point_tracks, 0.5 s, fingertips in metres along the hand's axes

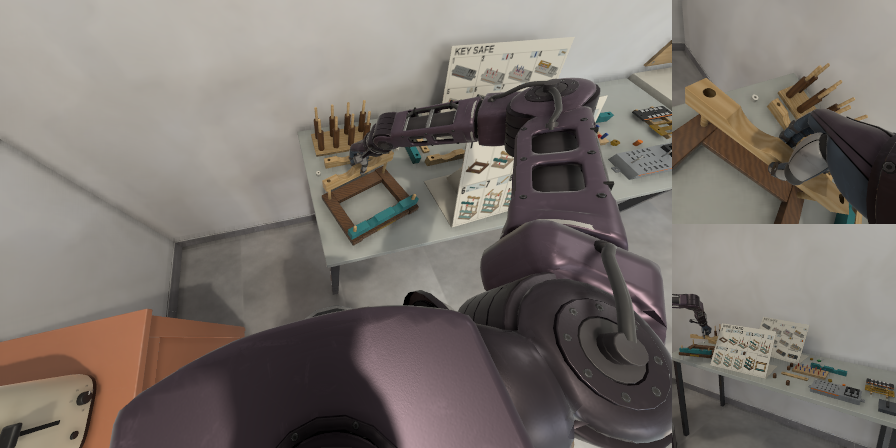R 71 -171 692, 7 55 83, -49 -71 51, 19, tips 12 24 104, 20 55 105, 5 56 105, -8 35 48, -18 34 43. Base. Camera 643, 0 -45 -89
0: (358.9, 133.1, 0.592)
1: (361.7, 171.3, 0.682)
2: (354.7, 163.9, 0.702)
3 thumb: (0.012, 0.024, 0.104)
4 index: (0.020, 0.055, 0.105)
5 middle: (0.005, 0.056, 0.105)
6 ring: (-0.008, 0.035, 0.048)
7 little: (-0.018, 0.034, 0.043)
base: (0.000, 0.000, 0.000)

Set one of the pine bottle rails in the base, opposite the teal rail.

0: (359.9, 136.3, 0.594)
1: (360.2, 171.5, 0.691)
2: (355.9, 166.5, 0.702)
3 thumb: (0.014, 0.039, 0.100)
4 index: (0.019, 0.047, 0.103)
5 middle: (0.005, 0.048, 0.103)
6 ring: (-0.008, 0.034, 0.048)
